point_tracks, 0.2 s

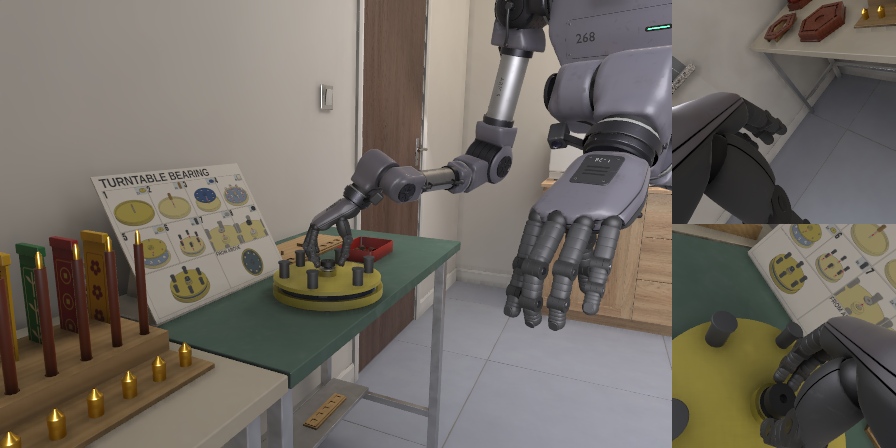R -15 80 1075, 0 98 20, -100 1 -4, 36, tips 15 22 124, 23 72 126, 5 72 126, -13 73 122, -33 73 109. L 212 67 472, -1 98 20, 79 -12 60, 96, tips 15 12 123, 26 -105 124, 5 -106 125, -16 -106 122, -40 -102 103. Base. Camera 360, 1 -98 -19
0: (328.1, 205.2, 1.050)
1: (341.0, 259.4, 1.076)
2: (315.3, 259.7, 1.074)
3: (0.015, 0.022, 0.124)
4: (0.023, 0.072, 0.126)
5: (0.005, 0.072, 0.126)
6: (-0.013, 0.073, 0.122)
7: (-0.033, 0.073, 0.109)
10: (569.5, 167.4, 0.449)
11: (586.5, 281.9, 0.507)
12: (523.1, 306.4, 0.438)
13: (0.015, 0.012, 0.123)
14: (0.026, -0.105, 0.124)
15: (0.005, -0.106, 0.125)
16: (-0.016, -0.106, 0.122)
17: (-0.040, -0.102, 0.103)
base: (0.000, 0.000, 0.000)

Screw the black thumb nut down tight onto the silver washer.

0: (328.3, 204.6, 1.052)
1: (339.1, 257.3, 1.090)
2: (316.8, 260.8, 1.061)
3: (0.015, 0.021, 0.124)
4: (0.022, 0.072, 0.126)
5: (0.005, 0.073, 0.126)
6: (-0.013, 0.072, 0.122)
10: (569.2, 167.3, 0.449)
11: (586.2, 281.8, 0.507)
12: (522.8, 306.2, 0.438)
